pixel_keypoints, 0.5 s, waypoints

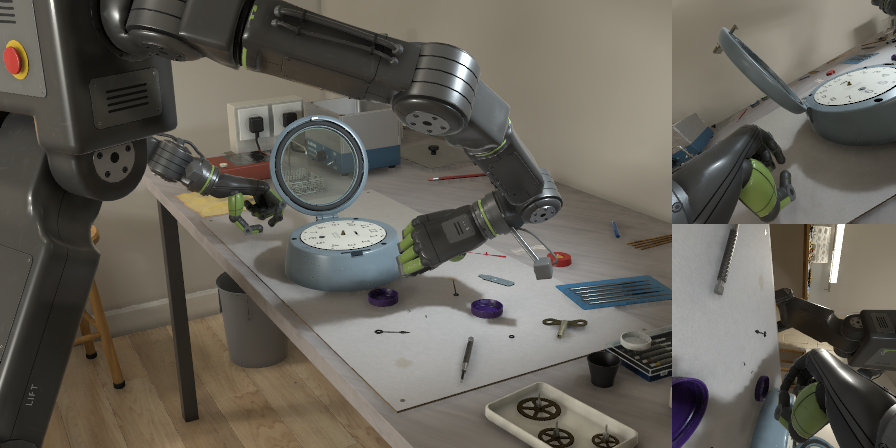R 115 73 1289, -45 44 78, -82 14 -56, 0, tips 17 39 106, 19 52 108, 6 44 71, -10 40 64, -21 39 58. L -129 13 1585, 40 89 22, -86 45 -23, 3, tips 17 -34 107, 18 -60 107, 6 -43 74, -10 -40 66, -21 -39 59. Base. Camera 554, -4 -94 -33

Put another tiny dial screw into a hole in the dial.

R576466550536516543528519542t500501499i500499500m500500501r500500500l501500500 L404424500424515500438505501t500500500i500500500m500500500r500500499l500500500 B500500500
